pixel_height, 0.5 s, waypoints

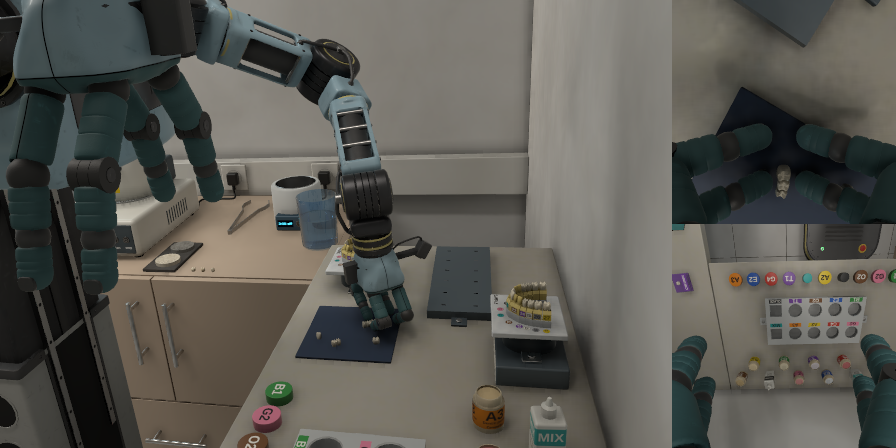R -128 114 332, 0 100 0, 23 0 97, 112, tips 19 -66 131, 19 66 131, -19 66 131, -19 -66 131. L 36 491 818, 6 100 2, 32 0 -95, 14, tips 19 15 109, 19 -15 109, -19 -15 109, -19 16 109. Base. Camera 489, -3 36 93, 100 8 0

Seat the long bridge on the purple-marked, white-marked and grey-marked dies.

R135216375500500500500t500500500i500500500m500500500r500500500 L383326000500500500486t500492500i500508500m500508500r500492500 B500500500
